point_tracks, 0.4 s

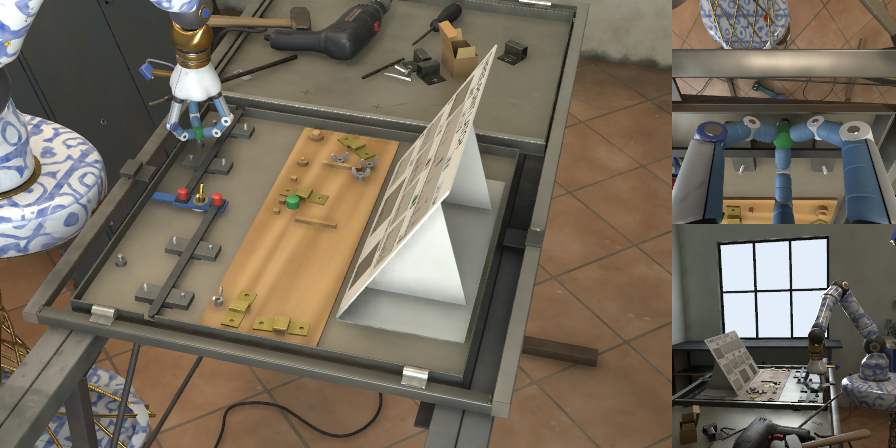R -247 -161 2016, -2 80 60, 71 -42 57, 17, tips 0 -16 131, 14 7 131, -14 7 132. Base. Camera 2024, 1 -80 -61
0: (194.0, 74.9, 1.943)
1: (189.9, 137.1, 2.005)
2: (205.7, 129.6, 2.026)
3: (0.000, -0.016, 0.131)
4: (0.014, 0.007, 0.131)
5: (-0.014, 0.007, 0.132)
base: (0.000, 0.000, 0.000)

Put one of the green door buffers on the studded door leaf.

0: (194.0, 78.3, 1.947)
1: (193.2, 138.8, 2.014)
2: (202.5, 134.4, 2.026)
3: (0.000, -0.011, 0.128)
4: (0.004, 0.002, 0.125)
5: (-0.004, 0.002, 0.125)
